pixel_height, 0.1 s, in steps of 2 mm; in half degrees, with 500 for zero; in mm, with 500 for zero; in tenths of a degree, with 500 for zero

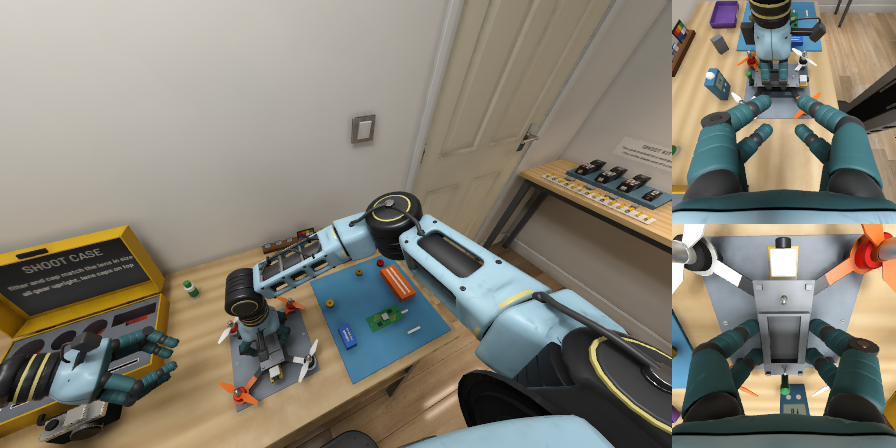R -172 596 229, -1 100 0, -91 -1 -41, 50, tips 19 -33 131, 19 33 132, -19 33 131, -19 -33 131. L -317 469 142, 72 62 32, 41 0 -91, 26, tips 19 21 131, 19 -21 131, -19 -21 131, -19 21 131. Base. Camera 1460, 0 67 75, 100 0 0

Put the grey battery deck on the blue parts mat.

R267338432500500500483t500505499i500492499m500491499r500509499 L165359496500500500499t500500500i500500500m500500500r500501500 B500500500
